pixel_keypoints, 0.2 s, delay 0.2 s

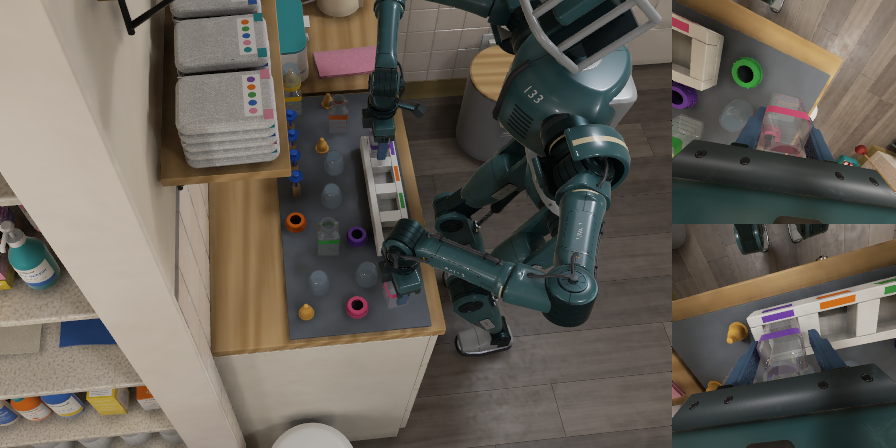R 105 -197 1688, 0 52 85, 10 85 -52, 66. L 129 136 1468, 0 52 86, 28 82 -50, 48. Base. Camera 2290, 1 -52 -85

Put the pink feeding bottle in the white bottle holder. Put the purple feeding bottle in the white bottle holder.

R546311478541339481545385478 L565489517563550517557515514 B500500500
